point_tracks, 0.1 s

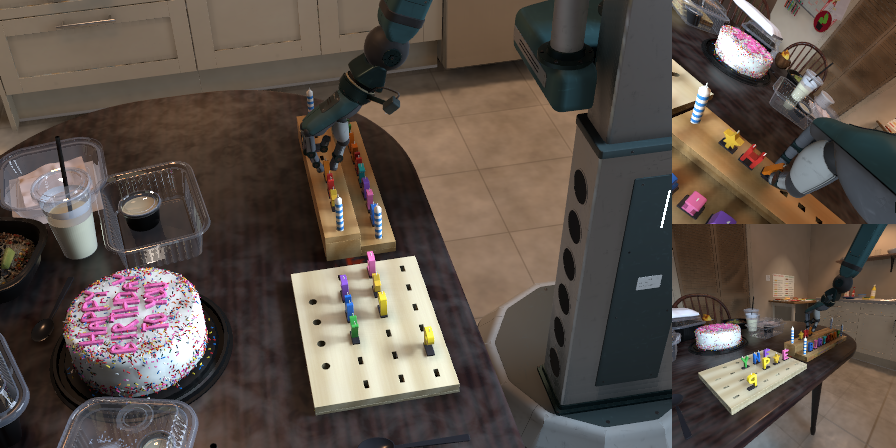R -18 -106 1591, 4 80 60, -99 12 -9, 0, tips 15 35 124, 16 57 126, 7 43 72. Base. Camera 1016, -6 -77 -63
0: (321.8, 104.1, 1.519)
1: (330.7, 162.9, 1.592)
2: (319.5, 164.2, 1.590)
3: (0.015, 0.035, 0.124)
4: (0.016, 0.057, 0.126)
5: (0.007, 0.043, 0.072)
base: (0.000, 0.000, 0.000)

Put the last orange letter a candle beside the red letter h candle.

0: (322.5, 107.7, 1.524)
1: (331.3, 166.1, 1.597)
2: (320.2, 167.4, 1.595)
3: (0.015, 0.037, 0.124)
4: (0.016, 0.055, 0.125)
5: (0.006, 0.043, 0.072)
